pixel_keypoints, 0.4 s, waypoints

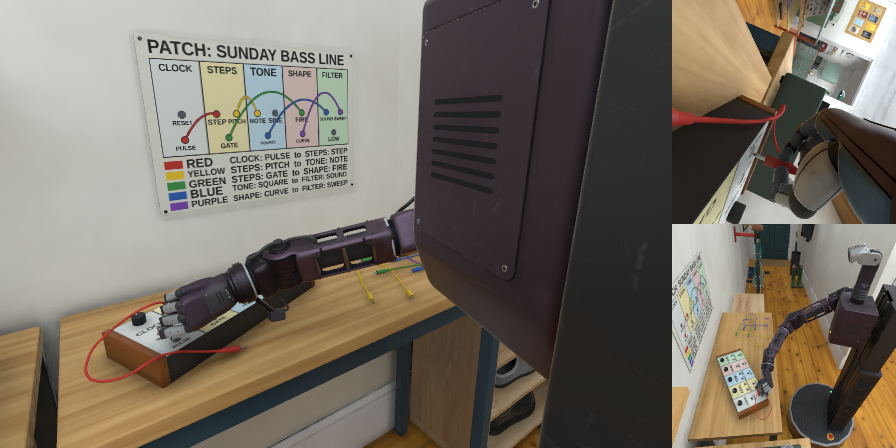R -260 151 573, -89 30 34, -28 24 -93, 0, tips 14 29 90, 16 46 92, 6 37 52, -9 36 47, -18 35 43. Base. Camera 378, -2 -96 -28

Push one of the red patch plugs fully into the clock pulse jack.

R393620502337641506326653498t502511495i502489492m500500500r500500500l500500500 B500500500
